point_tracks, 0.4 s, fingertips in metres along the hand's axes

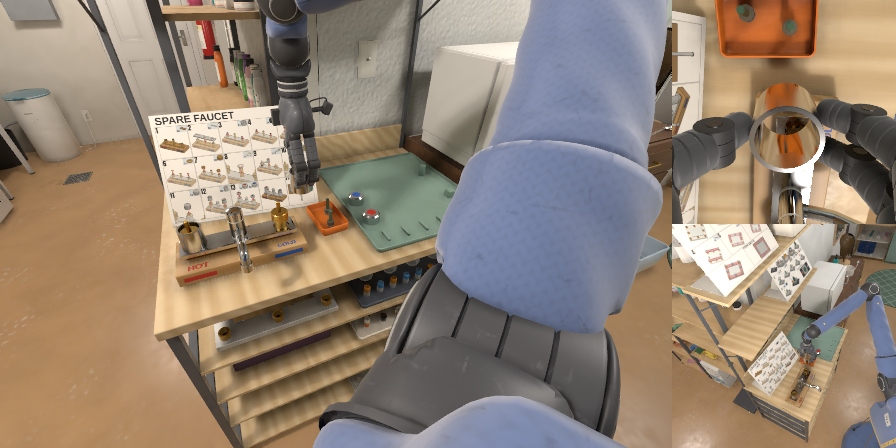R -85 -122 709, 0 79 62, 38 57 -73, 43, tips 0 -33 176, 15 32 178, -15 33 178. Base. Head -56 37. Camera 520, 0 -79 -61
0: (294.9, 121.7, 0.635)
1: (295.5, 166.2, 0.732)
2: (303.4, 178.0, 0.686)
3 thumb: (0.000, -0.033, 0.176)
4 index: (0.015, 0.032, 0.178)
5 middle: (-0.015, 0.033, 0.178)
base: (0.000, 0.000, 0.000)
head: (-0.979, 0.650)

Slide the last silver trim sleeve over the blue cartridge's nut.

0: (267.8, 128.4, 0.603)
1: (272.3, 175.7, 0.694)
2: (277.4, 185.6, 0.658)
3 thumb: (0.000, -0.021, 0.173)
4 index: (0.015, 0.023, 0.176)
5 middle: (-0.015, 0.023, 0.176)
